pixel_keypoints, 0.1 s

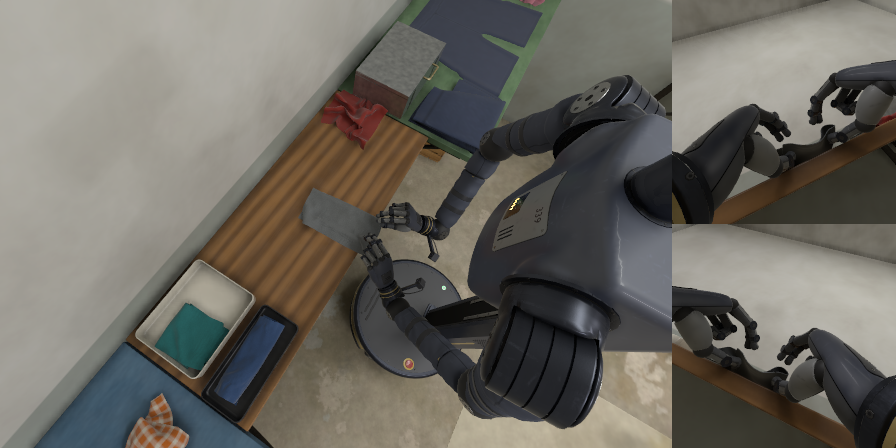R 137 -8 925, -99 0 12, -11 -38 -92, 27, tips 15 27 123, 24 69 125, 6 70 124, -10 40 65, -21 39 59. L 96 52 898, -51 -73 45, 2 51 86, 24, tips 16 -30 123, 23 -69 125, 6 -69 124, -10 -41 65, -21 -39 58. Base. Camera 876, 7 -38 -92

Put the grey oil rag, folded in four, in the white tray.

R583495500543500504543489495t499495501i500502501m500501501r500500501l500500501 L555573500530530505531518495t499508501i501498501m500498501r500500502l501501501 B500500500
